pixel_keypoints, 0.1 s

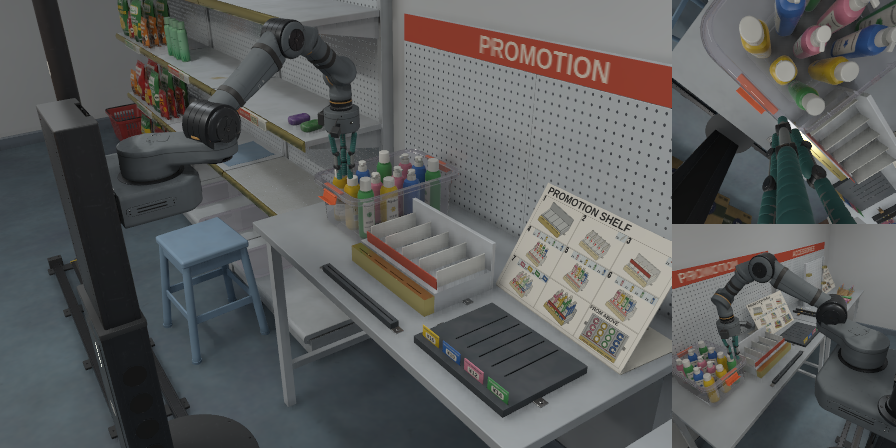R 25 -148 1912, 5 89 46, 86 -28 43, 20. Base. Camera 944, -5 -89 -45

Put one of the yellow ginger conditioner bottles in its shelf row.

R501366517491429512514419521 B500500500
